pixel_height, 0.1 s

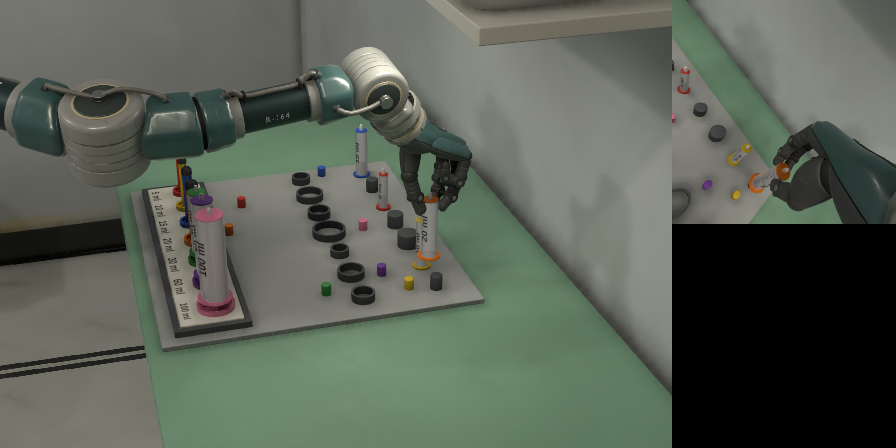R 113 665 1345, 1 100 0, 82 -1 58, 15, tips 15 30 124, 24 60 126, 6 60 125, -10 42 57, -22 42 51. Camera 805, -1 46 89, 100 2 0

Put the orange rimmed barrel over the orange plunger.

R398187153500498500486t502514496i499492498m500494498r500500500l500500500
